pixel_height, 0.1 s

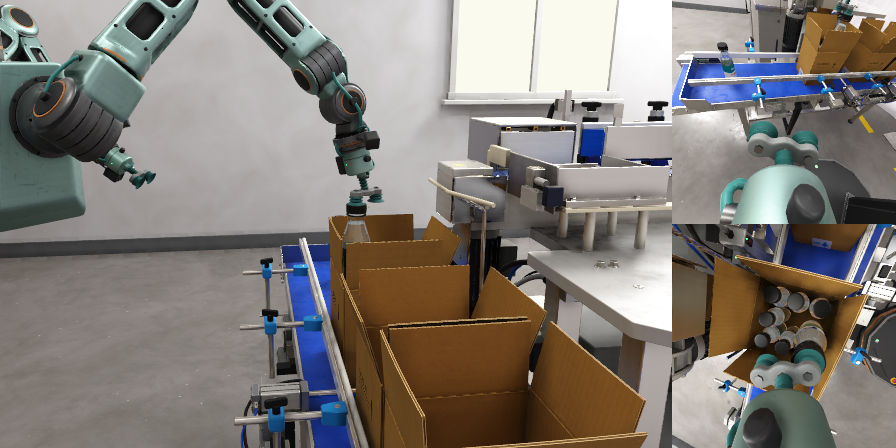R 62 242 1089, 26 96 -2, -77 20 -61, 0. L -453 254 1385, 81 55 -17, -25 7 -97, 40. Camera 578, 0 25 97, 100 0 0

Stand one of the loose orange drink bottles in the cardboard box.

R367214312502500497500 L145180324
